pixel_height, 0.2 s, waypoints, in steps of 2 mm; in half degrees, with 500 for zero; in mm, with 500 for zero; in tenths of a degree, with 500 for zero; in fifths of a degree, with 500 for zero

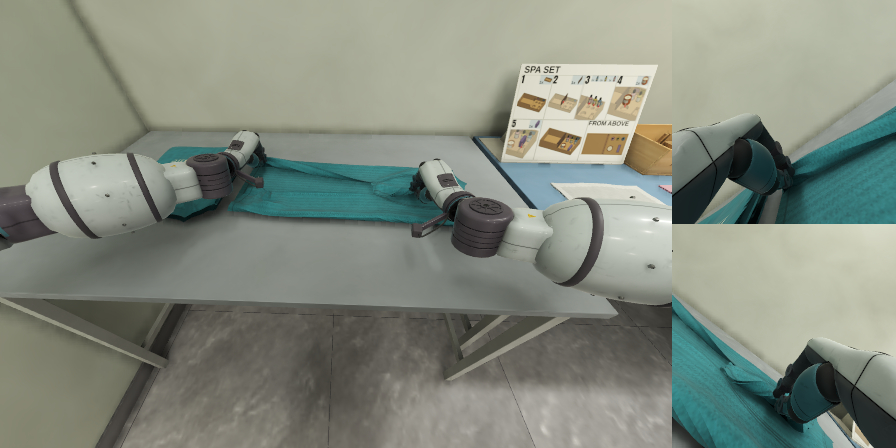R 230 379 505, 3 75 66, -7 -66 75, 0, tips 21 48 154, 32 63 155, 6 60 154. L -249 379 663, 1 75 66, -9 66 -75, 0, tips 20 -50 154, 31 -60 154, 6 -65 155. Base. Head 2 46. Camera 1222, 0 72 70, 100 0 0

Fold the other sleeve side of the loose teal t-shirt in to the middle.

R417188421500500500500t502522492i497484493m500495497 L259158421500500500500t503477492i498513495m501508497 B500500500
